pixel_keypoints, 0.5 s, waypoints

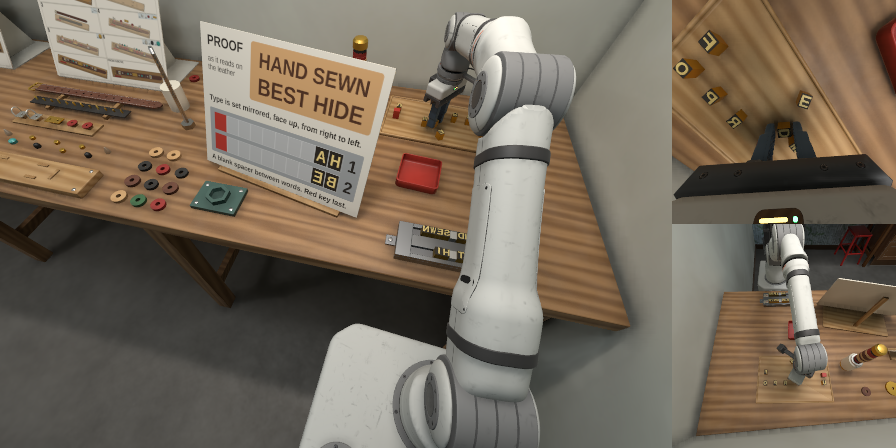R 279 -291 820, 0 56 83, -74 55 -38, 25. Base. Camera 541, 0 -56 -83

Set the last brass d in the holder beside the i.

R612279495602339492595345499 B501500500
